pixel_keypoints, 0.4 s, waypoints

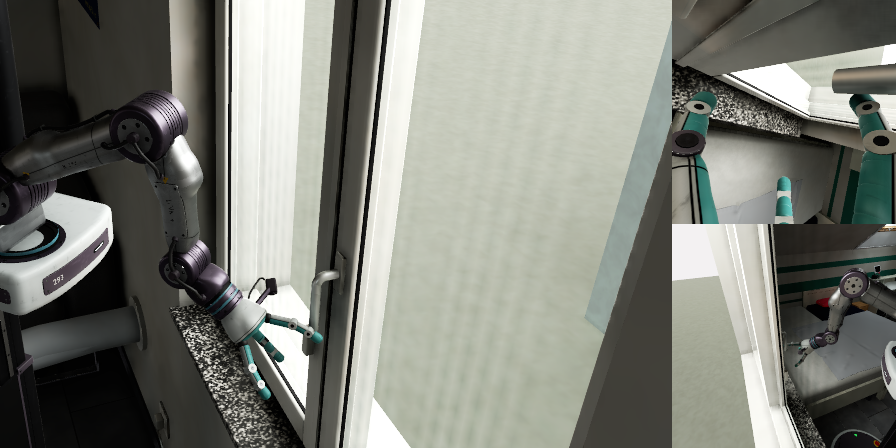R -81 223 1245, 69 71 15, 26 -5 -97, 119, tips 0 -69 123, 58 34 123, -59 34 123. Camera 1166, 7 -86 -50

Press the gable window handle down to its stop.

R357647473406724466407743459t500500500i501500500
